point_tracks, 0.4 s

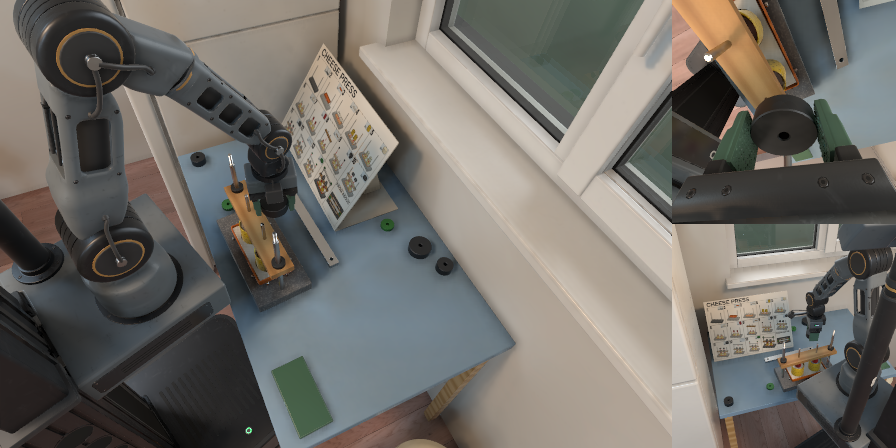R -129 -44 935, -4 58 81, 97 -16 16, 58. Base. Camera 965, 3 -59 -81
0: (268.2, 162.3, 0.837)
1: (254.6, 205.0, 0.928)
2: (291.5, 199.2, 0.941)
base: (0.000, 0.000, 0.000)

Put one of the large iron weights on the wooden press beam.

0: (237.1, 144.7, 0.858)
1: (230.1, 190.6, 0.946)
2: (260.1, 180.2, 0.965)
